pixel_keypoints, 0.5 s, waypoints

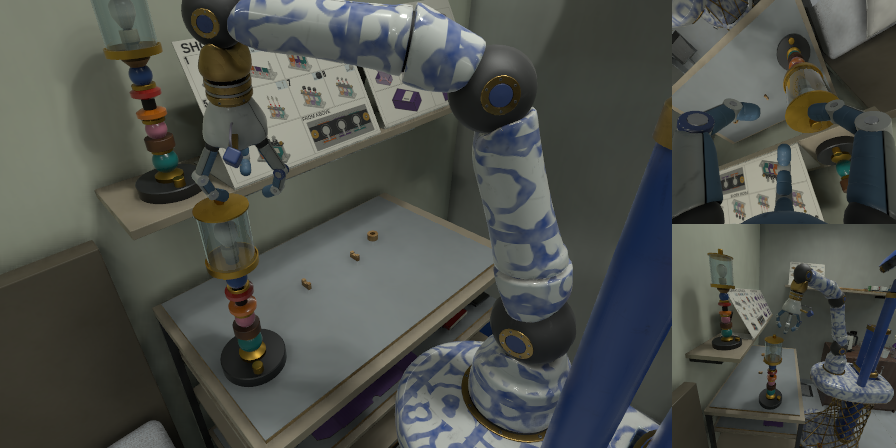R -139 -58 656, -1 72 69, -93 -26 25, 59, tips 0 -37 139, 32 19 140, -33 19 140. Base. Camera 734, -5 -84 -54

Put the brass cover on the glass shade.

R448331456481456441431440451t500500500i500500500m500500500 B500500500
